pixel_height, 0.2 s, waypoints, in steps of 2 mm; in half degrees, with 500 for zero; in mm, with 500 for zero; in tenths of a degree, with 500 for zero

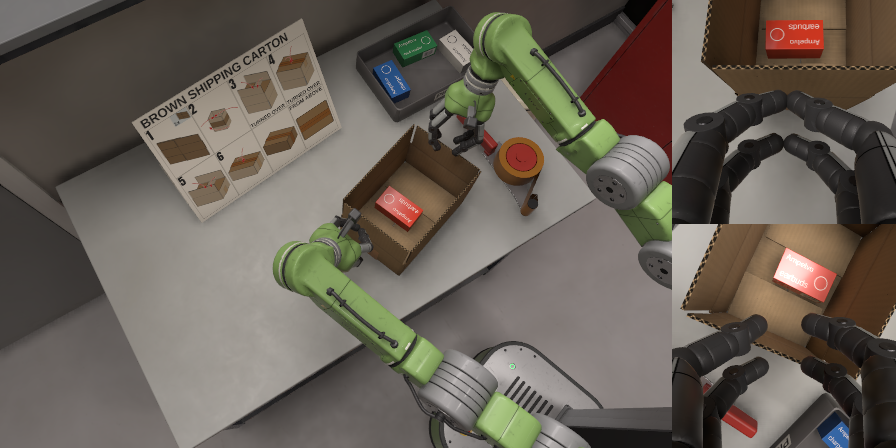R 249 1002 530, -19 94 -29, -97 -13 22, 24, tips 18 -19 147, 18 21 147, -18 21 147, -18 -21 147. L 51 1036 334, 35 81 47, 77 3 -64, 0, tips 18 8 145, 18 -5 146, -18 -7 145, -18 8 145. Base. Camera 2076, 2 94 33, 100 -2 0

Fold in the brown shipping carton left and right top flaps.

R461132518473574506485t500508500i500492500m500492500r500508500 L357245507498502500500t500499500i500503499m500500500r500500500 B500500500
